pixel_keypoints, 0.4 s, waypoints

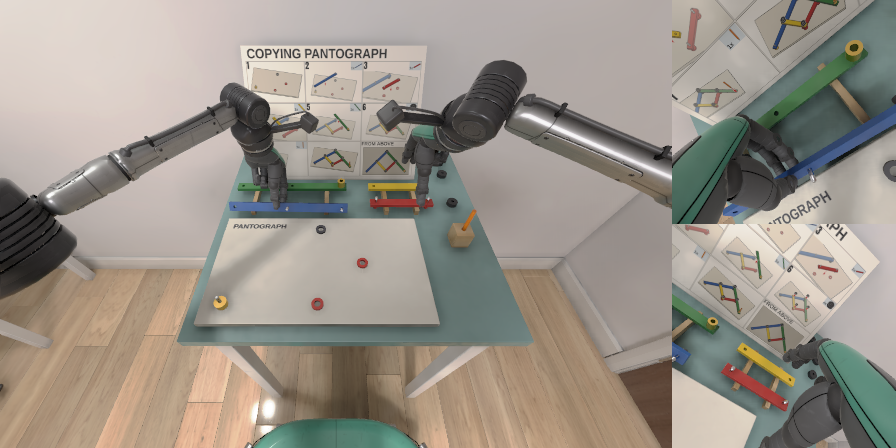R 149 -88 512, -1 64 77, 0 -77 64, 96, tips 15 -12 123, 24 105 124, 6 106 125, -10 41 67, -21 39 59. L -131 -49 607, 0 93 37, 0 37 -93, 3, tips 15 -38 124, 25 -55 125, 6 -56 125, -9 -40 63, -19 -36 60. Base. Head 0 40. Camera 473, 0 -64 -77

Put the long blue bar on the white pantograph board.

R595340501t500500500i499500500m500500500r500500500l500500500 L439378562440460519441459510t503478491i497511496m500508496r500500500l501500500 B500500500
